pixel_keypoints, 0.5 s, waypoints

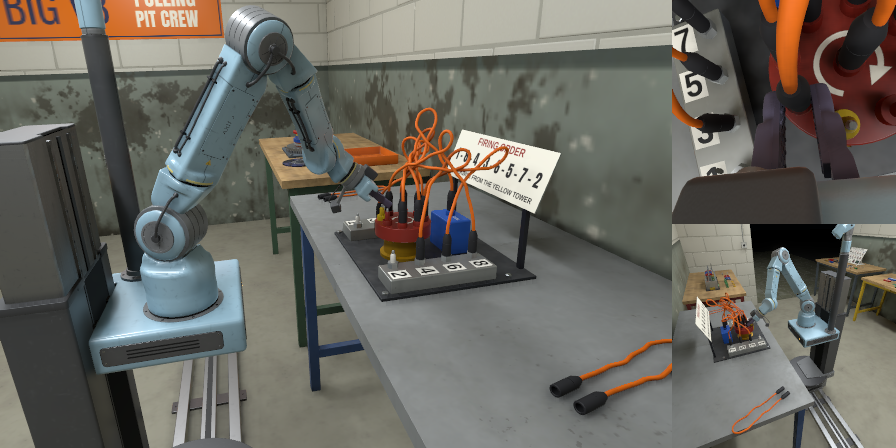R 122 -58 1116, 79 56 27, 10 31 -94, 17. Base. Camera 1297, -3 -94 -33

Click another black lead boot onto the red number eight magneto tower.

R510422500546462493548466507
